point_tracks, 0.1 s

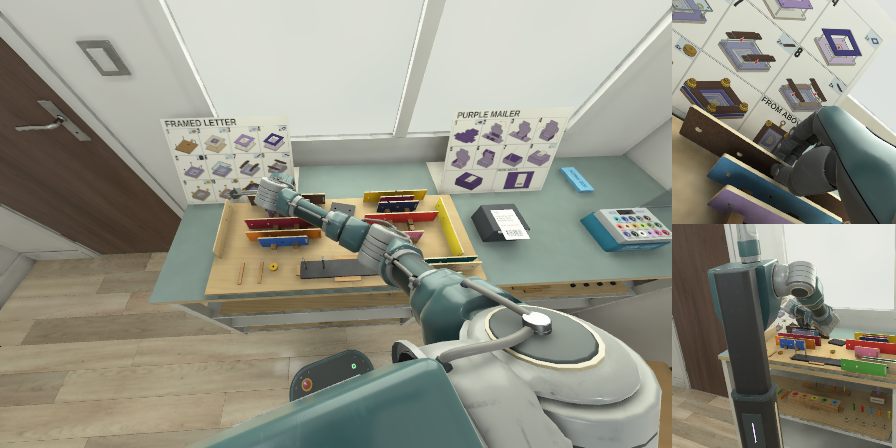R -199 -104 804, -4 37 93, -5 -93 36, 0, tips 15 39 124, 21 54 125, 4 54 125, -13 54 122, -27 51 109. Base. Head -18 56. Camera 1465, 0 -56 -83
0: (272.5, 175.3, 0.693)
1: (279.6, 196.6, 0.801)
2: (279.8, 191.7, 0.808)
3: (0.015, 0.039, 0.124)
4: (0.021, 0.054, 0.125)
5: (0.004, 0.054, 0.125)
6: (-0.013, 0.054, 0.122)
7: (-0.027, 0.051, 0.109)
base: (0.000, 0.000, 0.000)
head: (-0.319, 0.977)

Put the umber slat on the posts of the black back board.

0: (270.9, 169.7, 0.678)
1: (278.4, 193.0, 0.784)
2: (278.4, 188.1, 0.792)
3: (0.017, 0.055, 0.118)
4: (0.020, 0.046, 0.123)
5: (0.004, 0.050, 0.123)
6: (-0.012, 0.051, 0.121)
